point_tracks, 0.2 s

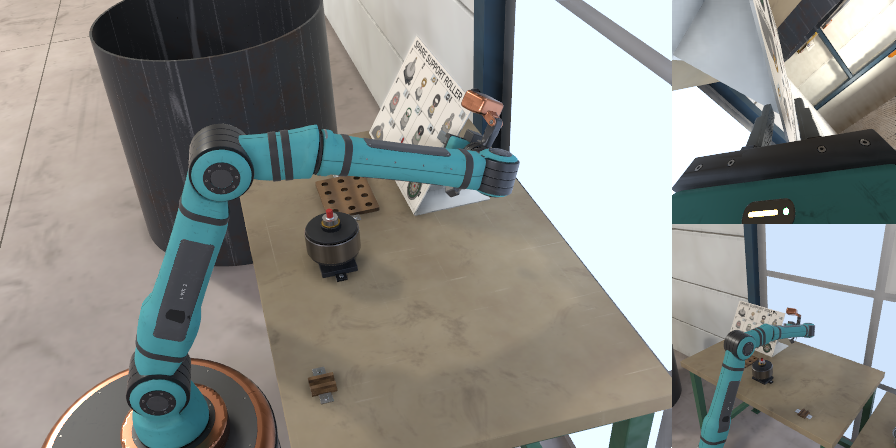R 259 -195 1738, -28 -41 87, -89 -23 -40, 30. Base. Camera 1063, -10 -80 -59
0: (471.8, 154.9, 1.634)
1: (457.7, 140.5, 1.748)
2: (439.6, 134.6, 1.728)
base: (0.000, 0.000, 0.000)

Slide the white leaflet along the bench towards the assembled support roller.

0: (474.4, 156.9, 1.624)
1: (460.0, 142.2, 1.738)
2: (441.9, 136.3, 1.718)
